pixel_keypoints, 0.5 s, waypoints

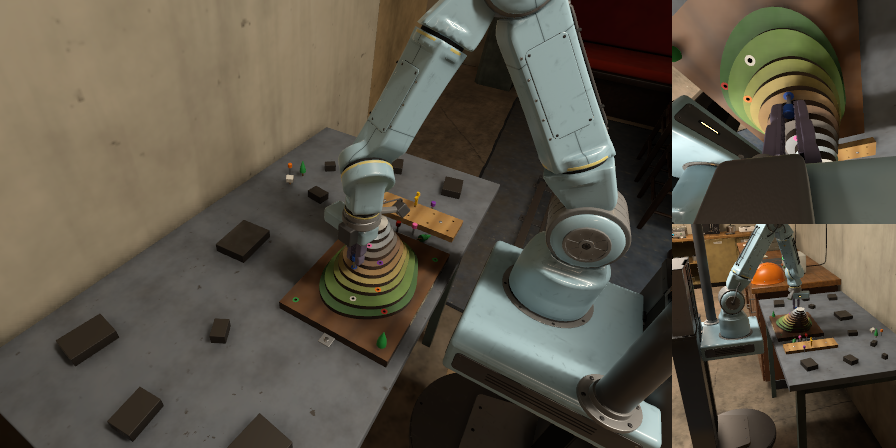R 42 64 777, -4 78 62, -69 -48 55, 11. Base. Camera 1445, 5 -77 -64

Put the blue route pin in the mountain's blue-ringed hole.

R525478507524556510516547502 B500500500
